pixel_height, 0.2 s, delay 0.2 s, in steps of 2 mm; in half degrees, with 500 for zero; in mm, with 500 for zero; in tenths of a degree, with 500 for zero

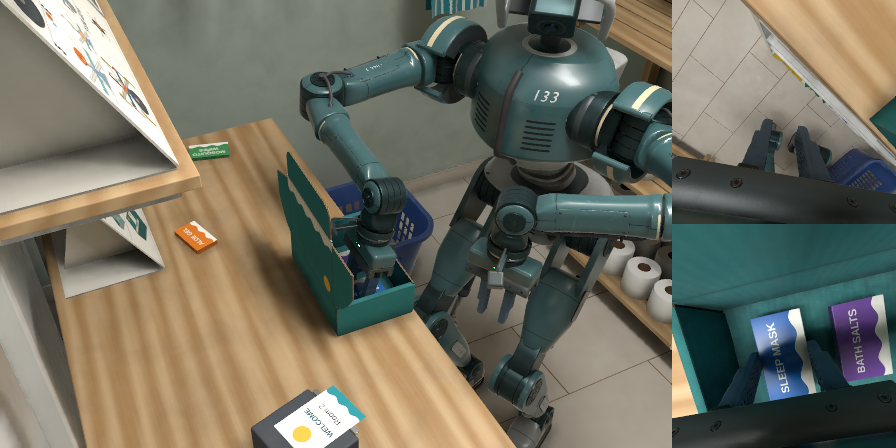R 25 952 960, -22 97 -9, -40 -1 92, 55. L 254 906 858, -6 100 -5, -80 -2 60, 28. Base. Camera 1840, -1 64 77, 100 2 0

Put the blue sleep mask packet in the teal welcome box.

R356293438500500500514 L492309467 B500500500
